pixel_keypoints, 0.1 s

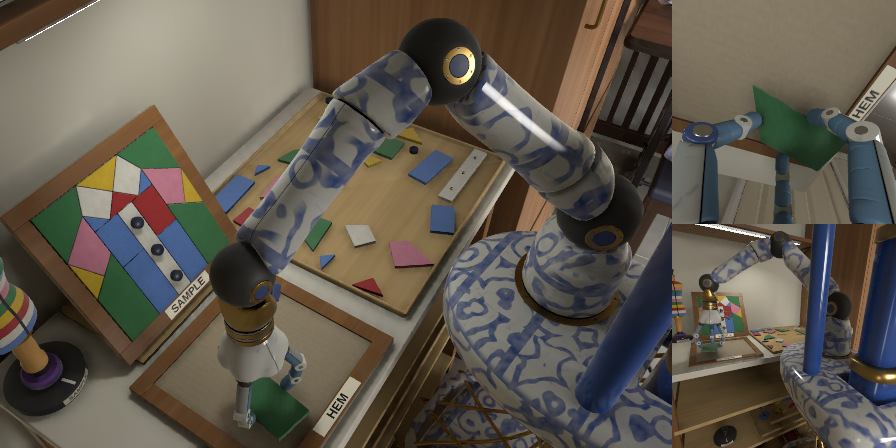R -109 237 857, -2 72 70, 74 47 -47, 61, tips 0 -37 146, 35 18 147, -35 18 146. Base. Camera 845, -1 -68 -73

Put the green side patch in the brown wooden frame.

R407702492397755485432791499t500500499i491498498m507499499 B500500500
